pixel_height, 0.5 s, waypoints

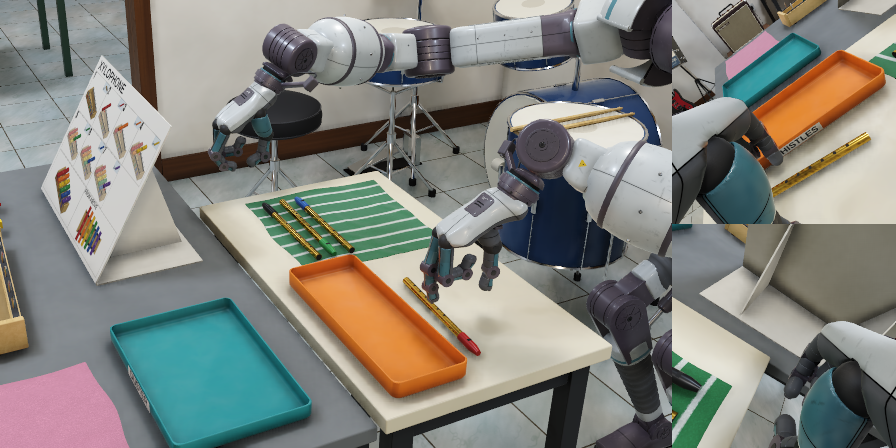R -174 767 1717, 0 100 0, -89 0 -45, 10, tips 24 37 133, 26 80 135, 9 54 93. L 207 760 1265, 0 100 0, 92 0 40, 48, tips 22 -11 153, 22 -105 155, 9 -54 93. Base. Camera 815, 1 46 89, 100 -2 0

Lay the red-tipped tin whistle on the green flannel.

R241167048500500500499t500500500i500500500m500500500 L458301024t500500501i500500500m500500500 B500500500
